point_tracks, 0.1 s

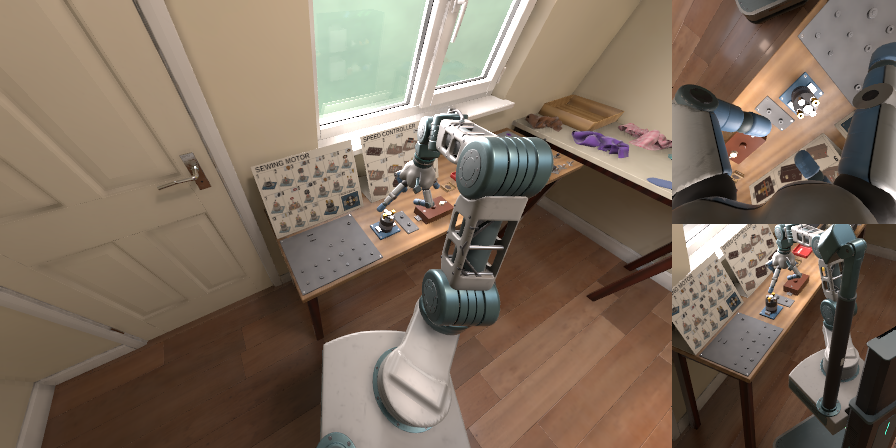R 258 -85 797, -1 62 79, -46 -70 55, 44, tips 0 -32 128, 124 0 138, 0 31 128, -124 0 138. Base. Head -1 50. Camera 1498, 0 -64 -77
0: (417.7, 172.1, 0.702)
1: (413.5, 204.9, 0.779)
2: (402.0, 193.3, 0.814)
3: (0.000, -0.032, 0.128)
4: (0.124, 0.000, 0.138)
5: (0.000, 0.031, 0.128)
6: (-0.124, 0.000, 0.138)
base: (0.000, 0.000, 0.000)
head: (-0.011, 0.874)

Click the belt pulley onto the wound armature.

0: (427.6, 173.4, 0.690)
1: (422.9, 207.1, 0.764)
2: (410.7, 195.6, 0.801)
6: (-0.123, 0.000, 0.138)
